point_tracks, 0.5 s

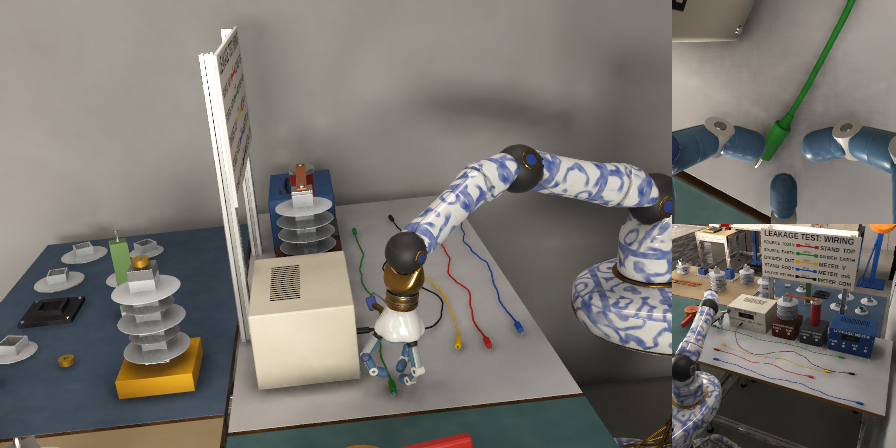R 112 286 1420, -4 94 34, 100 2 7, 27, tips 0 -22 132, 18 11 132, -18 10 132. Base. Camera 787, -9 -94 -34
0: (399.4, 318.3, 1.379)
1: (382.3, 375.5, 1.418)
2: (407.1, 375.6, 1.422)
3: (0.000, -0.022, 0.132)
4: (0.018, 0.011, 0.132)
5: (-0.018, 0.010, 0.132)
base: (0.000, 0.000, 0.000)

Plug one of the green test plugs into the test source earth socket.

0: (399.4, 321.6, 1.382)
1: (382.3, 378.6, 1.421)
2: (407.0, 378.8, 1.424)
4: (0.018, 0.011, 0.133)
5: (-0.019, 0.011, 0.132)
